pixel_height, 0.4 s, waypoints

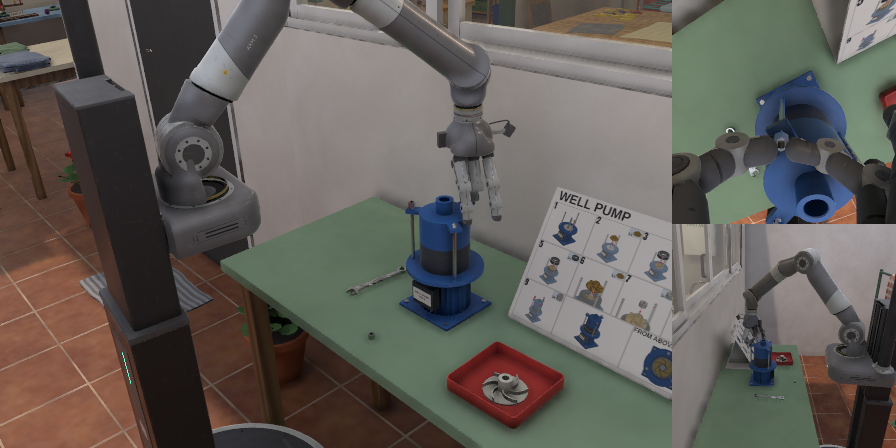R 238 638 1348, 0 100 0, 13 0 -99, 6, tips 0 -18 158, 30 99 175, 0 11 160, -30 95 176. Camera 891, -4 45 89, 100 8 0

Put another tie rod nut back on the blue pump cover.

R467195252500504500502t500498500i500500500m500502500r500501499
